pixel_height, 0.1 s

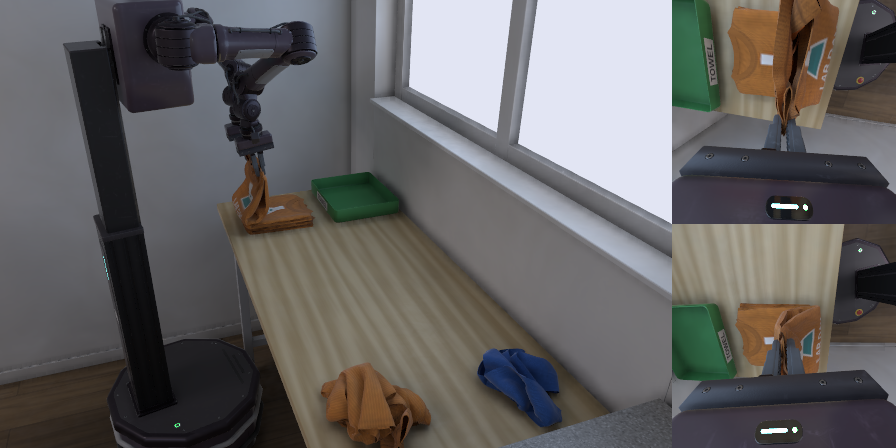R -249 683 1719, 12 99 4, -93 13 -35, 8. L -303 682 1860, 12 99 4, -93 13 -36, 7. Base. Camera 892, -1 45 89, 100 1 0

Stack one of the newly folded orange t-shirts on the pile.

R267175191499500504496 L256159191499500504498 B500500500
